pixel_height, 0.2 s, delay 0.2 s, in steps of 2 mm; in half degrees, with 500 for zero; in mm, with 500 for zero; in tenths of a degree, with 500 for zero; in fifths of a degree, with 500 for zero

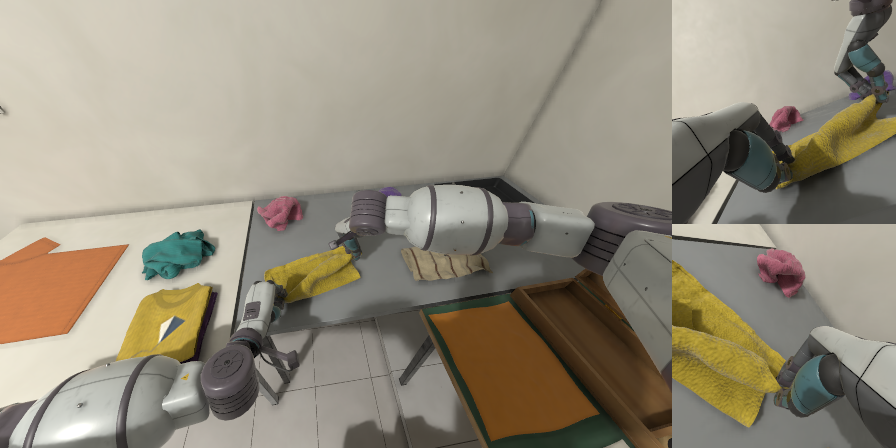R 58 550 470, 24 97 -3, -42 13 90, 0, tips 22 47 154, 31 63 155, 5 56 152. L -157 573 325, 11 83 55, 22 52 -82, 0, tips 21 -50 153, 32 -66 156, 7 -55 152. Base. Head -10 42. Camera 1416, 0 67 74, 100 0 0

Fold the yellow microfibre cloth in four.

R353252433500500499500t504537483i497475488m502493496 L279298420498500500500t505467485i496527487m500506497 B500500500 E500500
